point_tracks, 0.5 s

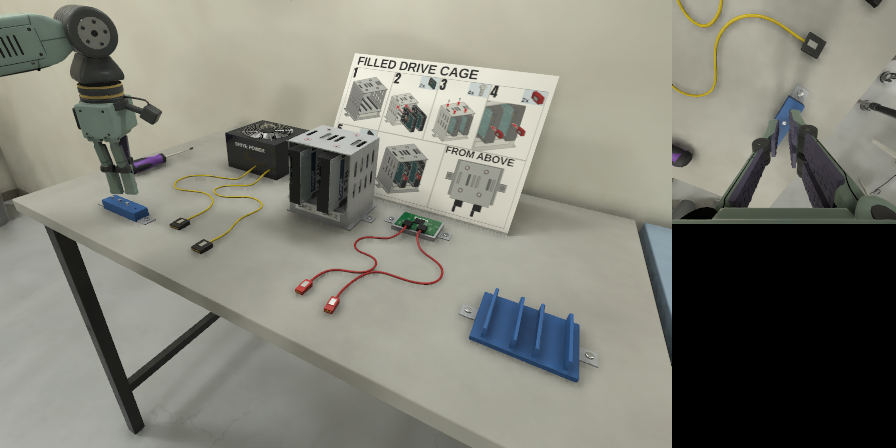R -383 -76 685, -4 86 51, 2 51 -86, 12. Base. Camera 368, 4 -86 -51
0: (107.4, 115.0, 0.624)
1: (128.9, 177.6, 0.699)
2: (120.8, 184.9, 0.671)
base: (0.000, 0.000, 0.000)

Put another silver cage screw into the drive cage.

0: (108.3, 120.5, 0.628)
1: (129.5, 182.1, 0.703)
2: (121.4, 189.6, 0.676)
